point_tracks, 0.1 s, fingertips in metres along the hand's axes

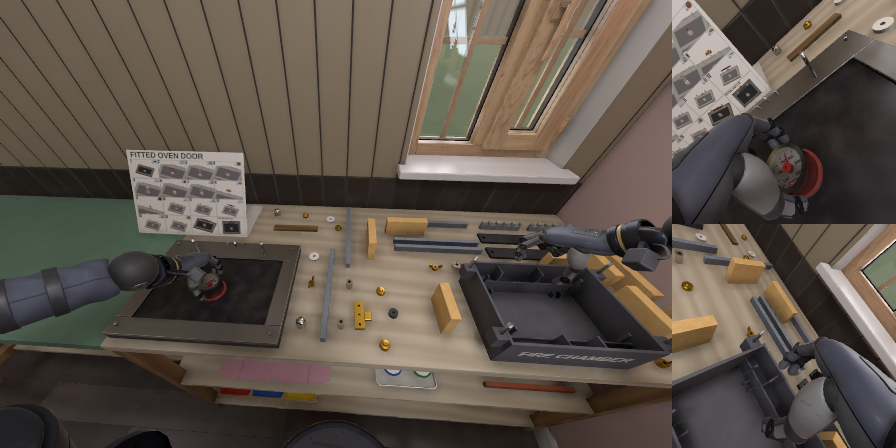R 463 99 510, 0 74 67, -45 -60 67, 63, tips 15 8 124, 23 86 126, 6 86 125, -10 40 66, -21 39 60. L -352 164 623, 0 75 67, -8 66 -74, 69, tips 15 -5 124, 24 -89 126, 6 -89 125, -10 -40 66, -21 -39 60. Base. Head 8 42. Camera 600, 0 -74 -67
0: (575.9, 227.8, 0.430)
1: (558.5, 280.3, 0.482)
2: (519.9, 253.8, 0.537)
3 thumb: (0.015, 0.008, 0.124)
4 index: (0.023, 0.086, 0.126)
5 middle: (0.006, 0.086, 0.125)
6 ring: (-0.010, 0.040, 0.066)
7 little: (-0.021, 0.039, 0.060)
10: (189.7, 253.7, 0.543)
11: (199.8, 296.4, 0.590)
12: (216.0, 269.0, 0.656)
13 thumb: (0.015, -0.005, 0.124)
14 index: (0.024, -0.089, 0.126)
15 middle: (0.006, -0.089, 0.125)
16 ring: (-0.010, -0.040, 0.066)
17 little: (-0.021, -0.039, 0.060)
base: (0.000, 0.000, 0.000)
head: (0.144, 0.735)

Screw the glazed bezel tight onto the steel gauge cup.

0: (576.0, 227.9, 0.430)
1: (558.6, 280.3, 0.482)
2: (519.9, 253.8, 0.538)
3 thumb: (0.015, 0.007, 0.124)
10: (189.6, 253.5, 0.544)
11: (206.1, 295.5, 0.593)
12: (210.3, 269.1, 0.656)
15 middle: (0.006, -0.088, 0.126)
